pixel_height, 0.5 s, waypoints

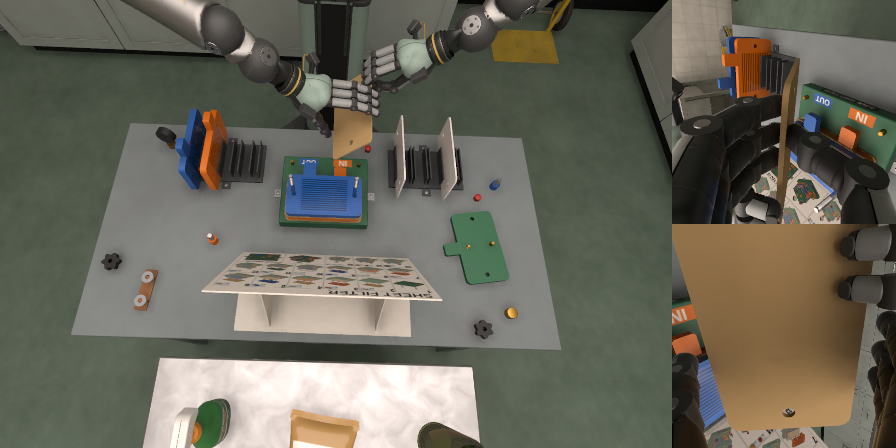R 45 673 519, 74 67 -1, 67 -74 -2, 126, tips 0 -76 145, 23 74 147, 0 74 147, -23 74 147. L 91 641 590, -78 63 2, 63 78 -2, 0, tips 0 8 144, 23 -7 146, 0 -7 147, -23 -6 147. Base. Camera 906, 2 93 37, 100 -3 0

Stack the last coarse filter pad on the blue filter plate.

R349118230500500500498t500506500i500495500m500495500r500495500 L369082266500500500501t500470480i500518491m500520490r500519490 B500500500
